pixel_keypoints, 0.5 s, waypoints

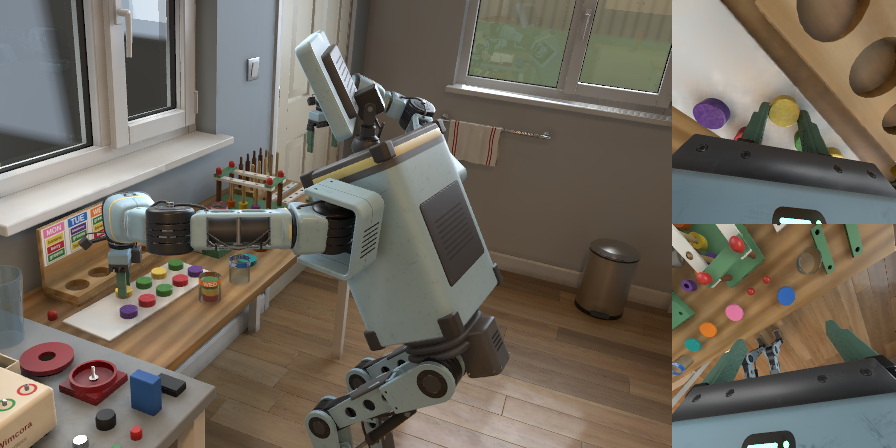R -45 -261 2034, -9 92 39, 65 -24 72, 110. L -542 162 1554, -9 92 39, -14 -39 91, 41. Base. Camera 832, 9 -92 -39

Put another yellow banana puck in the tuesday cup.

R489330500 L291512495295569493291583497
